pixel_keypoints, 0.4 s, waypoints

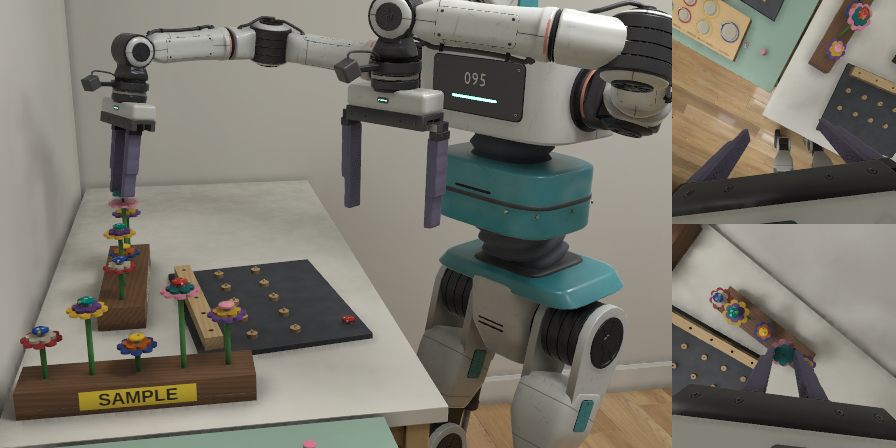R -407 -68 1559, -12 97 20, -66 -23 72, 36. L 76 -23 1132, -1 95 30, -75 -21 63, 128. Camera 602, 1 -95 -30

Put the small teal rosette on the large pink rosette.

R293363503294460505282453501 L556346500
